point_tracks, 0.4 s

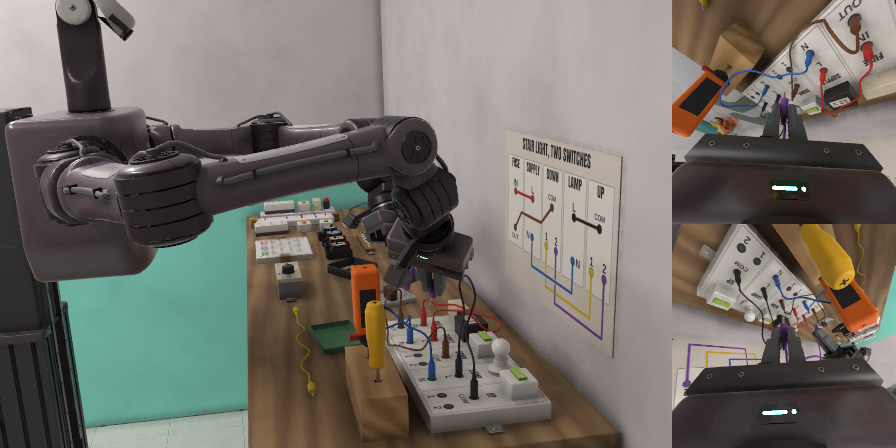R 146 91 1007, 17 60 78, -88 -27 40, 10. L 130 94 1209, 26 92 -28, 70 3 71, 11. Base. Camera 546, -5 -97 -23
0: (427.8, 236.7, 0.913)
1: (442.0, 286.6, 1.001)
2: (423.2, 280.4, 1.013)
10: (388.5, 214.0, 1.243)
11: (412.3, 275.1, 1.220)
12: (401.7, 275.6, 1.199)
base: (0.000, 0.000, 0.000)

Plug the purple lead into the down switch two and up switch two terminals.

0: (436.5, 299.4, 0.867)
1: (445.6, 346.5, 0.956)
2: (432.7, 341.2, 0.964)
10: (394.4, 232.2, 1.203)
11: (413.1, 296.9, 1.172)
12: (405.2, 296.9, 1.159)
